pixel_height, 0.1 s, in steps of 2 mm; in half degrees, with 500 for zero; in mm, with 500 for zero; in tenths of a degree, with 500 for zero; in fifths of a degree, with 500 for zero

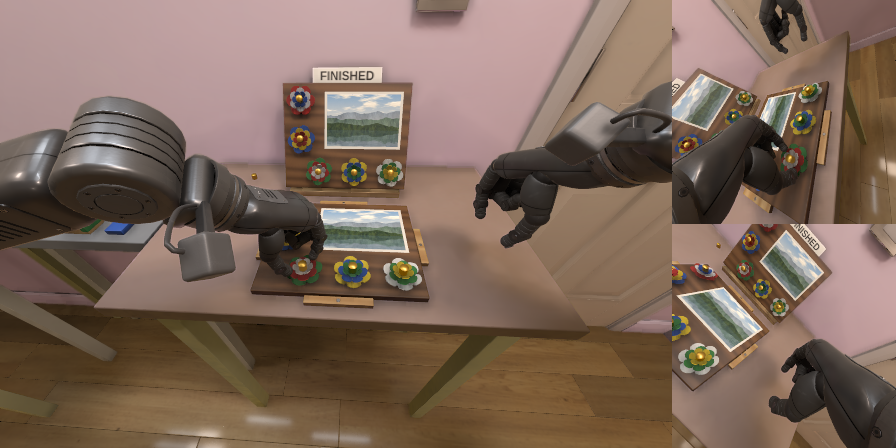R 217 231 244, 0 100 0, -19 0 98, 25, tips 15 19 124, 15 75 126, 6 43 74, -10 40 66, -21 39 60. L -57 278 219, 4 100 4, -80 5 -59, 16, tips 15 -25 124, 15 -69 125, 6 -43 73, -10 -41 66, -21 -39 59. Base. Head 3 26. Camera 1170, -1 68 73, 100 2 0

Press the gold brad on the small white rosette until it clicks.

R494223469500500500499t500500500i500500500m500500499r500500500l500500500 L300260446498508501501t500500500i500500500m500500502r500500500l500500500 B500500500 E501500
